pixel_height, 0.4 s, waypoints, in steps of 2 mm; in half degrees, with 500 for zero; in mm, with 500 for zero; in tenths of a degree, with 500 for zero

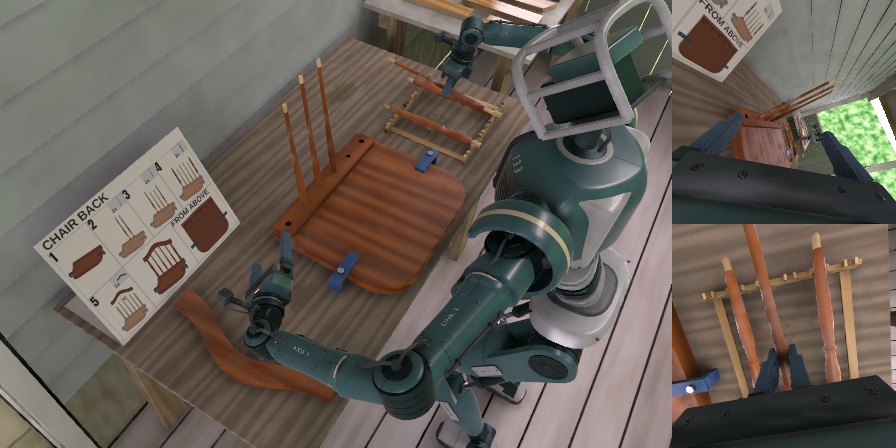R 337 1099 1396, -15 99 8, 51 1 86, 14. L -126 1004 731, -2 8 100, 57 -82 8, 110. Base. Camera 1951, 1 78 63, 100 -1 0

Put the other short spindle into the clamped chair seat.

R430088450521495546486 L270253473 B500500500
